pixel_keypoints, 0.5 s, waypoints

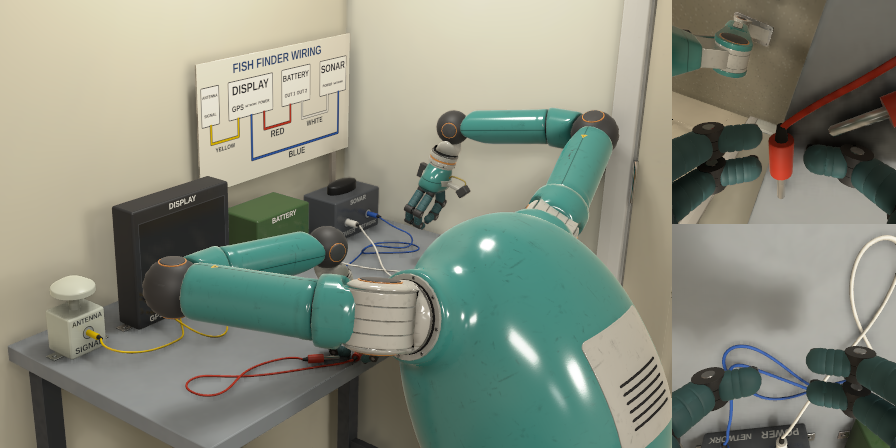R 189 2 2233, -26 88 39, -58 18 -79, 27, tips 0 -23 129, 12 22 130, -12 22 130. L 40 242 1825, 24 86 44, -89 0 46, 25, tips 0 21 127, 12 -21 131, -12 -22 131. Base. Camera 869, 1 -94 -35

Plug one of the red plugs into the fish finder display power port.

R600427500590497501577503499t500499500i500500500m500500500 L505618500513699499530700501t500497502i500508500m500508500 B500500500
